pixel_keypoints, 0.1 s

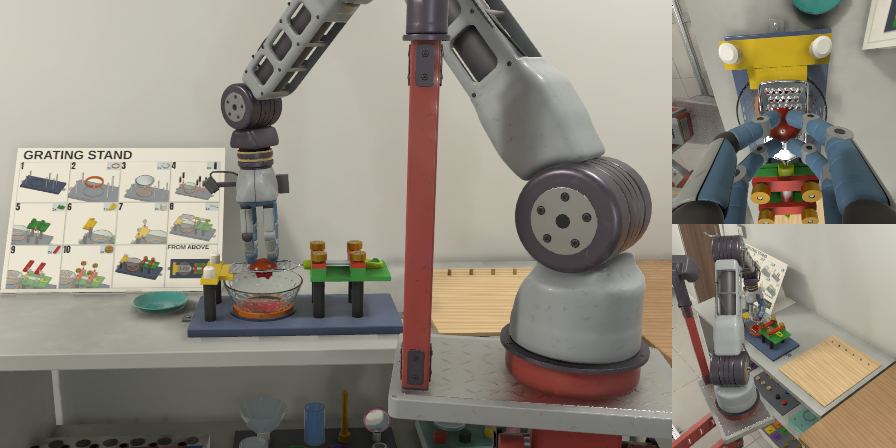R -127 50 1228, 5 97 22, -2 -22 97, 5, tips 19 -11 147, 18 10 147, -18 10 147, -18 -10 147. Base. Camera 1281, 0 -97 -22

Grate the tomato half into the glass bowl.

R407441500411545502412541498t500500499i500500500m500500500r500500500 B500500500
